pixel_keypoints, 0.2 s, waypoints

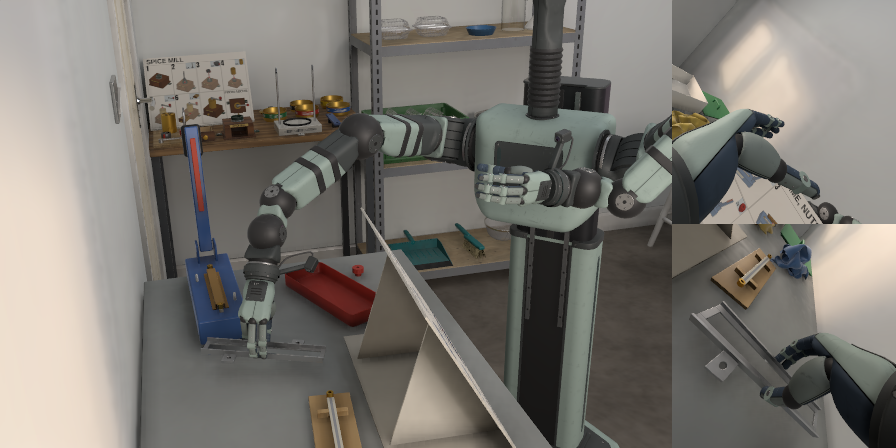R -130 217 1359, 0 93 38, -17 37 -91, 35, tips 12 13 104, 20 60 106, 5 61 105, -8 36 47. L 240 -81 1249, -97 -20 12, 17 -28 94, 81, tips 13 10 103, 18 -89 104, 3 -89 105, -11 -90 102. Base. Camera 755, -4 -93 -37

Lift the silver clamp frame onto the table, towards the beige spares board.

R425609509429690503424707513t501514498i499493499m500493498r500500500 L718445501 B500500500
